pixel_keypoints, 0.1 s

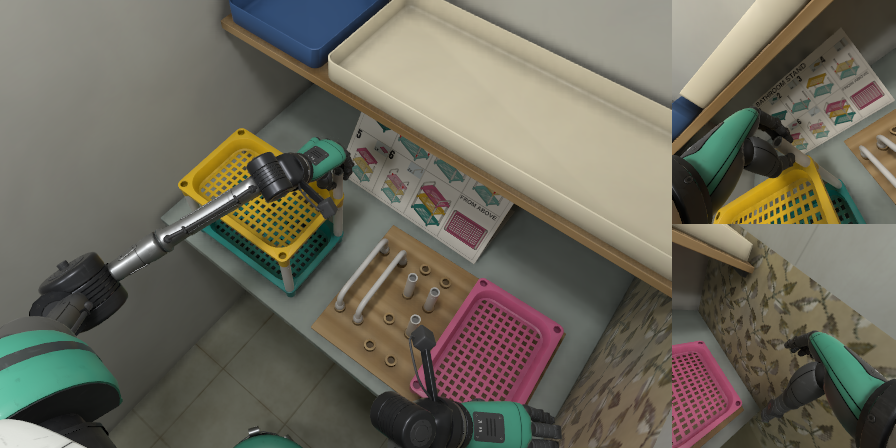R 243 284 726, 34 39 85, 94 -7 -34, 96, tips 15 -12 123, 21 106 124, 4 106 125, -13 107 122, -28 104 102. L 2 -90 1002, 16 29 94, -62 77 -13, 14, tips 15 -32 124, 24 -61 126, 7 -62 126, -10 -43 56, -22 -42 51. Camera 1094, 0 -50 -87

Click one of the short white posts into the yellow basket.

R663785499627789499712797499t500500500i500500500m500500500r500500500 L491394502496443502508420502t500501500i500498500m500498500r500500500l500500500
